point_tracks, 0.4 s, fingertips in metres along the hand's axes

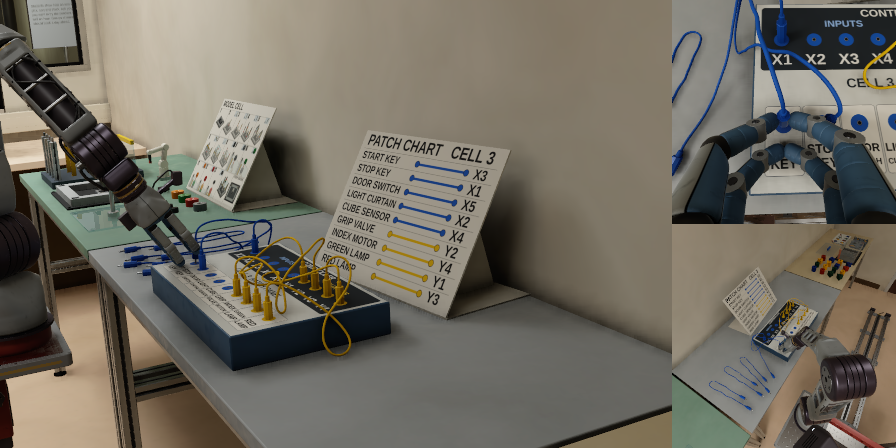R -287 55 1683, 54 74 40, 43 16 -89, 8, tips 18 -12 146, 18 12 146, -18 6 146, -18 -6 146. Base. Camera 510, -6 -97 -23
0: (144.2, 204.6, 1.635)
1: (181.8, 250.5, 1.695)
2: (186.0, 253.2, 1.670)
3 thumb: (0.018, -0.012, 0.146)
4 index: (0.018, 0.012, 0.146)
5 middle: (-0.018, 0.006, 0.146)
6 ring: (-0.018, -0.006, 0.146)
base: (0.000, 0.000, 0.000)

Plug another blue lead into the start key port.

0: (144.6, 206.2, 1.636)
1: (182.7, 252.4, 1.693)
2: (185.7, 254.4, 1.675)
3 thumb: (0.018, -0.005, 0.143)
4 index: (0.018, 0.002, 0.143)
5 middle: (-0.018, -0.002, 0.142)
6 ring: (-0.018, 0.002, 0.142)
